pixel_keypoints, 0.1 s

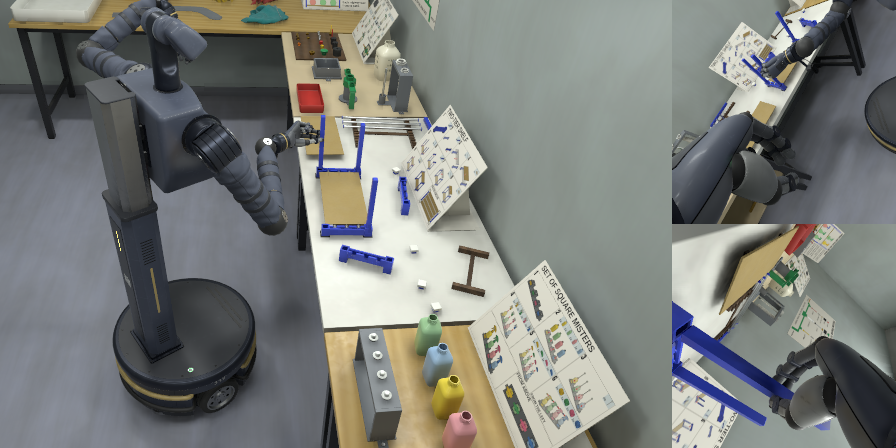R -59 -314 2035, 99 0 11, -9 -62 78, 10, tips 16 33 124, 24 59 125, 7 58 125, -10 43 56, -22 42 51. L -561 -612 2074, -7 77 64, -90 -33 29, 15, tips 15 -32 125, 24 -62 125, 6 -62 125, -10 -40 66, -21 -40 59. Base. Camera 1222, 8 -77 -63

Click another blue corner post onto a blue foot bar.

R450373503483376506483372501t502526490i498487495m499487493r500500500l501499501 L345205500346252499352253501t500500500i500500500m500501500r500501500l500500500 B500500500
